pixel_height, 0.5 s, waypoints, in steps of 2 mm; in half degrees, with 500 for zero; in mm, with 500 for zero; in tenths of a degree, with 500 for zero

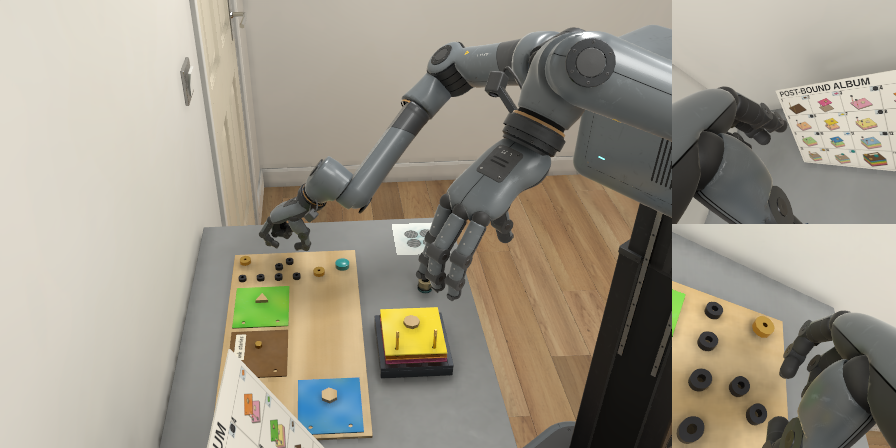R -134 963 1280, 1 100 -2, -92 2 39, 20, tips 17 21 108, 26 71 109, 6 44 75, -13 40 67. L 138 491 636, 0 100 0, 79 0 61, 96, tips 17 13 122, 29 -106 123, 6 -107 125, -18 -107 121. Base. Camera 1858, -2 58 82, 100 3 0

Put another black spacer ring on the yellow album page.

R288253439501500501501t500500500i500500500m500500499r500501500 L470252683 B500500500
